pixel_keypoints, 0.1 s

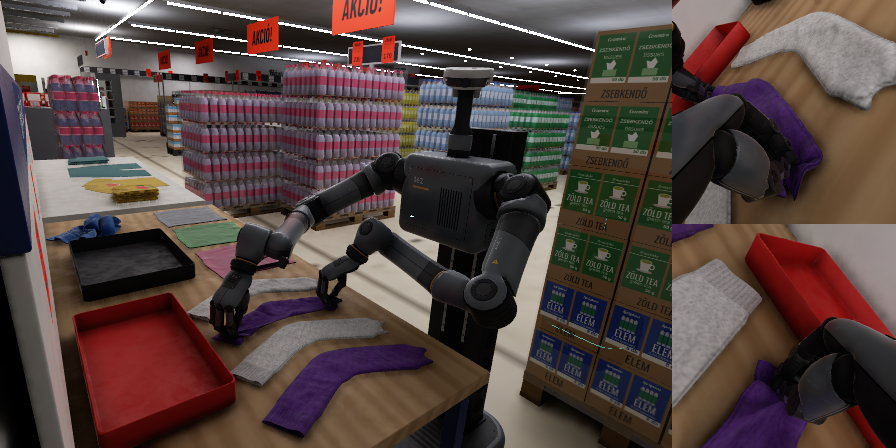R -239 252 926, -4 95 30, -43 26 -87, 0, tips 16 52 118, 24 55 124, 6 57 124, -13 53 121. L -11 209 1101, -4 96 29, 97 -3 22, 0, tips 17 -52 117, 24 -55 123, 6 -57 124, -13 -53 121. Base. Camera 537, 4 -96 -29

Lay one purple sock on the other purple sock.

R397583497401649497396655497t505522487i498479490m500489495r500500500 L497545496499605496492605496t505480488i498519491m500510496r500500500
